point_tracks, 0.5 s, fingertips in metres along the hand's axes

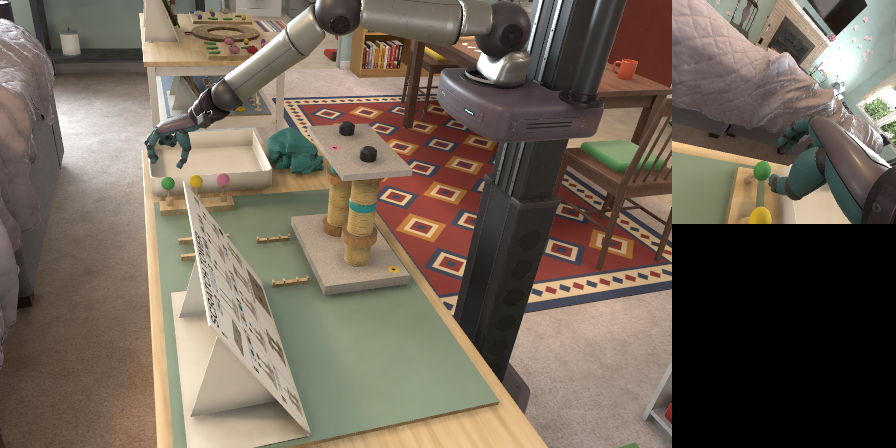R -423 -159 1410, -28 82 50, -96 -25 -13, 47, tips 14 16 124, 24 77 125, 7 78 125, -10 40 66, -21 39 59. Base. Camera 773, 8 -86 -51
0: (172.7, 115.7, 1.349)
1: (179.4, 163.0, 1.414)
2: (152.9, 155.9, 1.406)
3 thumb: (0.014, 0.016, 0.124)
4 index: (0.024, 0.077, 0.125)
5 middle: (0.007, 0.078, 0.125)
6 ring: (-0.010, 0.040, 0.066)
7 little: (-0.021, 0.039, 0.059)
base: (0.000, 0.000, 0.000)

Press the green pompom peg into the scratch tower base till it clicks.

0: (172.5, 125.6, 1.364)
1: (179.3, 172.1, 1.428)
2: (153.1, 165.3, 1.419)
5 middle: (0.007, 0.077, 0.125)
